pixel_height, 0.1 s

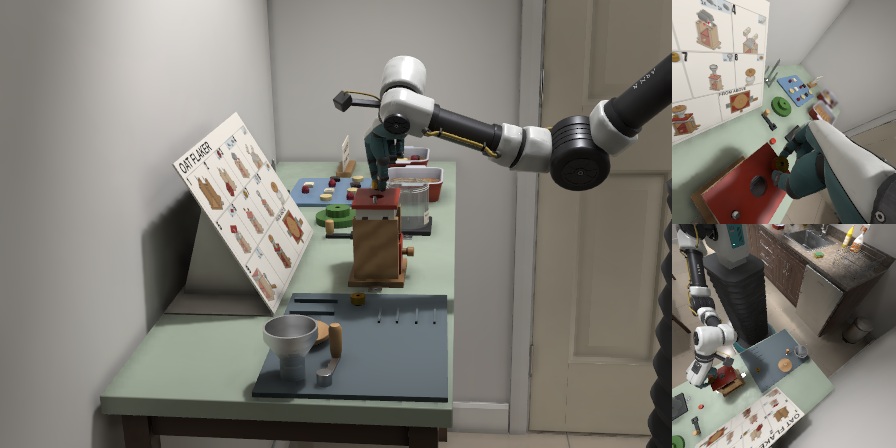R 63 439 1547, -1 100 -1, -24 1 97, 8, tips 15 31 124, 15 64 125, 7 44 63, -10 41 56, -22 41 51. Base. Camera 609, -1 32 95, 100 4 0

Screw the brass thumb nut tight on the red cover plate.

R378180171501555499492t502516496i502485495m500501500r499501499l500500500 B500500500
